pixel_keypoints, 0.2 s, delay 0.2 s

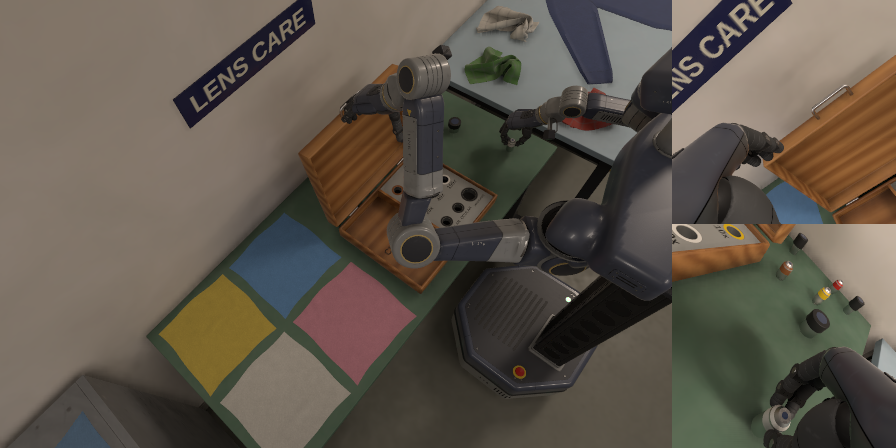R 572 -268 1426, 10 47 88, -89 -35 29, 16, tips 15 30 124, 24 63 125, 6 60 125, -10 41 58, -21 41 53. L 91 -215 949, 11 47 87, 75 54 -39, 96, tips 15 12 123, 21 -106 124, 4 -106 125, -13 -107 122, -28 -104 102. Base. Camera 1224, -11 -47 -87

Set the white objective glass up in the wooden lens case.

R684336496677375498671372495t500511497i499494498m500495498r500501499l500501499 L539288500 B500500500
